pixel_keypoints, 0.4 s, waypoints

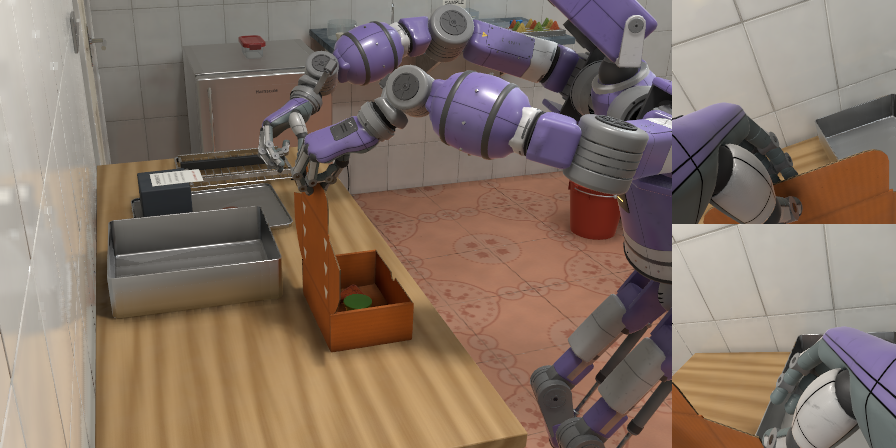R -88 -116 1468, 20 92 -35, -96 12 -24, 22, tips 15 28 124, 24 65 125, 6 65 125, -10 40 66. L -32 -64 1272, -23 74 63, 94 0 35, 10, tips 15 -35 124, 23 -61 125, 6 -60 125, -10 -40 65. Base. Camera 752, 0 -90 -43

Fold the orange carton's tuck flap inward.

R441324500464404501441408500t500500500i500501500m500500500r500500500 L497349500485440499474439501t500497500i500506500m500506500r500500501 B500500500
